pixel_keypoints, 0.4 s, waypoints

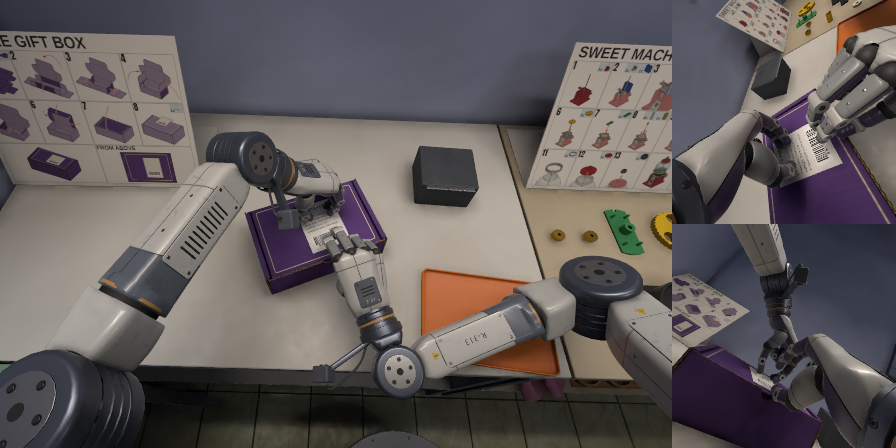R -6 39 588, -32 -46 83, -15 -84 -52, 23, tips 15 26 123, 23 64 126, 6 64 125, -10 40 66, -21 39 59. L -31 -23 639, -3 49 87, -88 40 -25, 25, tips 15 -26 124, 23 -66 125, 6 -66 124, -10 -41 63, -21 -40 57. Camera 631, 3 -50 -87

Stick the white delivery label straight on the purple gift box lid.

R526607492501558496497525492t499499500i500501500m500500500r500500499l500500500 L481431529473494525491482523t501498500i500499501m500498501r500500498l501500500
